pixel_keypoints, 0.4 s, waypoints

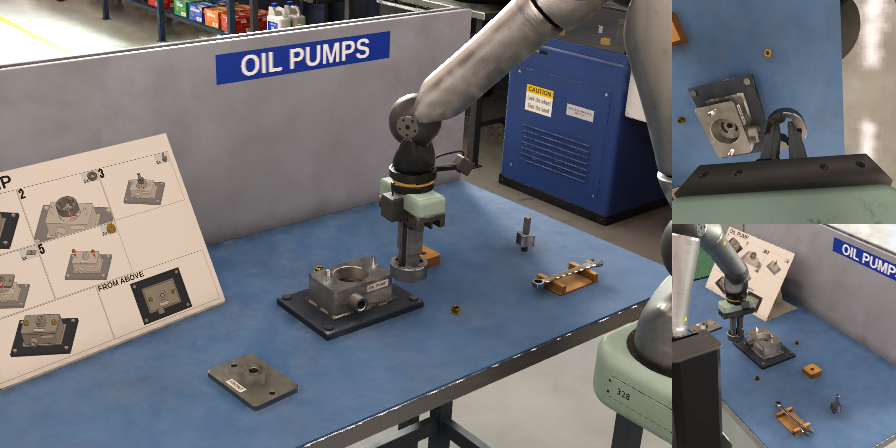R 112 56 1401, -1 92 39, 48 35 -80, 10. Base. Camera 734, 1 -92 -39

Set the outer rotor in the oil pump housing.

R533423546527521546536534543 B500500500
